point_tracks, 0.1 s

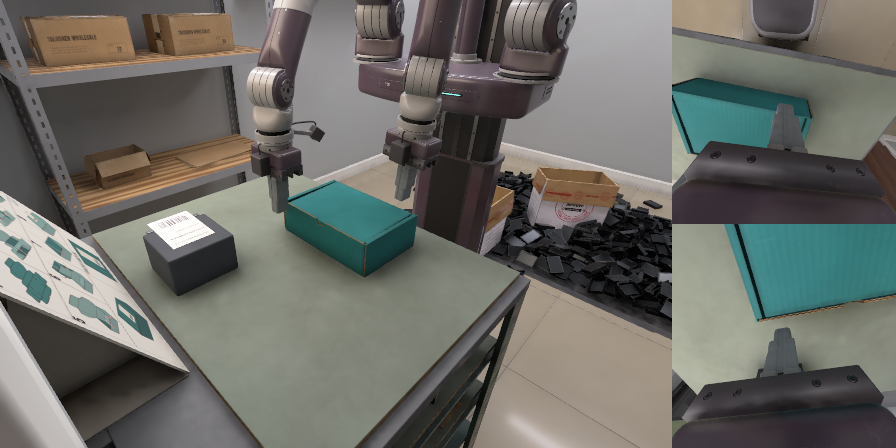R -112 -38 754, -1 86 51, 70 37 -61, 0. L 134 -63 758, -7 83 56, 69 44 -57, 0. Base. Camera 449, 1 -86 -51
0: (274.5, 146.2, 0.692)
1: (276.0, 202.5, 0.760)
2: (282.1, 205.9, 0.747)
10: (412.9, 134.6, 0.692)
11: (405.9, 193.8, 0.753)
12: (398.0, 189.9, 0.764)
base: (0.000, 0.000, 0.000)

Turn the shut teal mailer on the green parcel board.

0: (276.8, 152.5, 0.704)
1: (278.2, 207.3, 0.771)
2: (284.1, 210.8, 0.759)
10: (414.3, 150.2, 0.717)
11: (411.2, 207.4, 0.773)
12: (403.2, 204.0, 0.785)
